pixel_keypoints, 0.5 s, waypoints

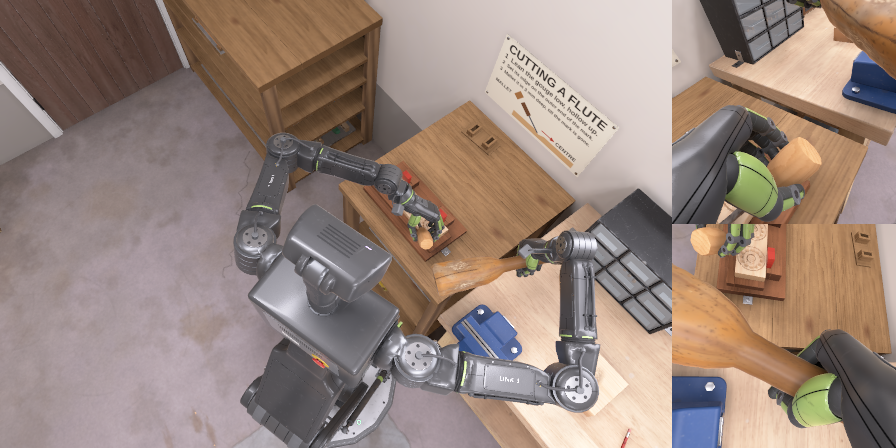R 481 126 1260, -6 75 66, -13 -66 74, 0, tips 14 48 120, 21 44 123, 5 43 121, -13 47 122, -27 47 108. L 256 38 1404, 6 77 63, -100 3 6, 32, tips 15 -23 124, 21 -71 125, 4 -69 125, -12 -65 121, -28 -67 109. Base. Camera 2278, -2 -42 -91

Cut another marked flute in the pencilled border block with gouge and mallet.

R699520499685575499682566499t511535477i496469479m501493496l500499500 L588469501580519501593519502t505463486i499520494m501510496r500503500l500499500 B500500500
